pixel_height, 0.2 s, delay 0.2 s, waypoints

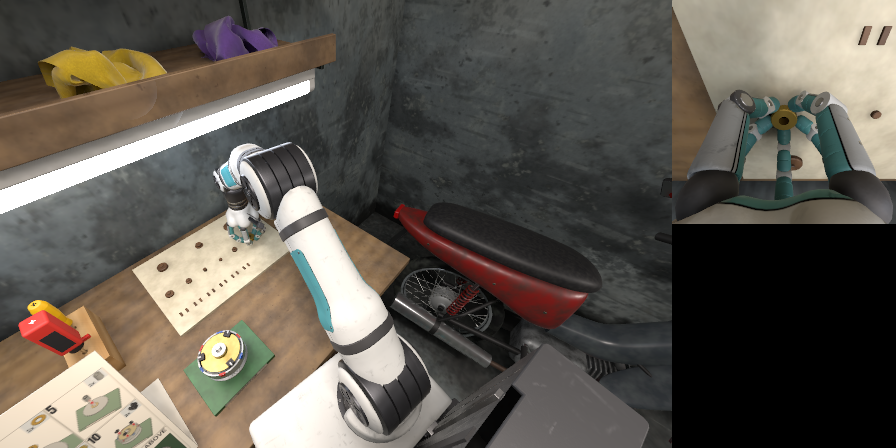R -302 705 629, 0 100 0, -100 0 9, 28, tips 0 -22 146, 21 -7 147, 13 18 147, -13 18 146, -21 -7 147. Base. Camera 731, 0 71 70, 100 0 0

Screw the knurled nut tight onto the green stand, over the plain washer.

R248234033500501500484t500508496i488504494m494491495r507491495l511503494 B500500500
